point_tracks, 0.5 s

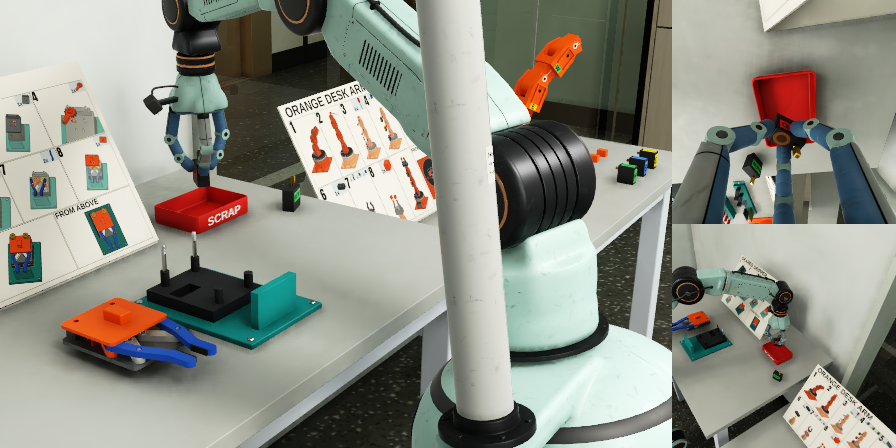R -216 -96 1656, 0 93 36, -32 -34 88, 21, tips 0 -20 145, 14 9 146, -16 9 146. Base. Camera 1443, 1 -94 -35
0: (196.1, 89.4, 1.613)
1: (202.3, 166.6, 1.638)
2: (197.1, 159.3, 1.674)
3: (0.000, -0.020, 0.145)
4: (0.014, 0.009, 0.146)
5: (-0.016, 0.009, 0.146)
base: (0.000, 0.000, 0.000)

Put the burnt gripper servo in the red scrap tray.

0: (196.3, 95.0, 1.616)
1: (201.7, 170.5, 1.649)
2: (198.1, 165.7, 1.672)
3: (0.000, -0.012, 0.142)
4: (0.000, 0.003, 0.139)
5: (-0.001, 0.003, 0.139)
